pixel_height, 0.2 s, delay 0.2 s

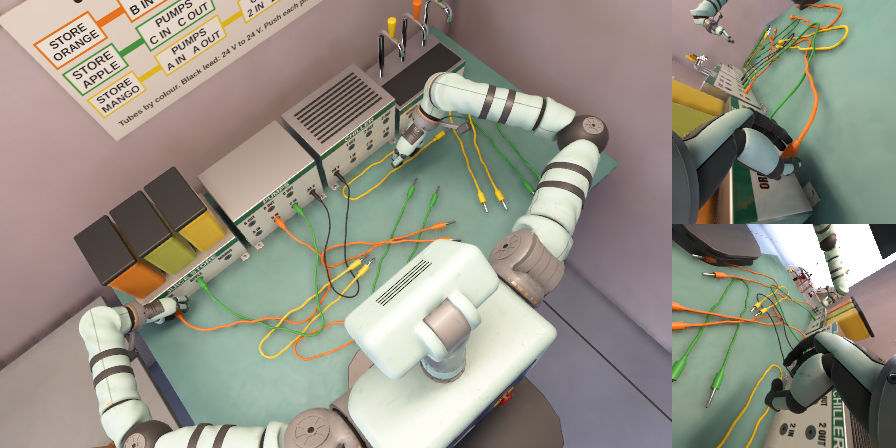R 70 956 568, -9 99 8, -77 -1 -64, 13, tips 15 22 91, 14 57 92, 5 37 62. L -506 1055 224, -5 99 9, -82 1 -57, 21, tips 13 -23 105, 17 -56 105, 3 -56 105. Base. Camera 1104, -10 92 39, 99 10 0

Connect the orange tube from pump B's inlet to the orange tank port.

R404159147500500500501t500500500i500501500m500500500 L179316049505492504501t500500500i500499500m500500500 B500500500
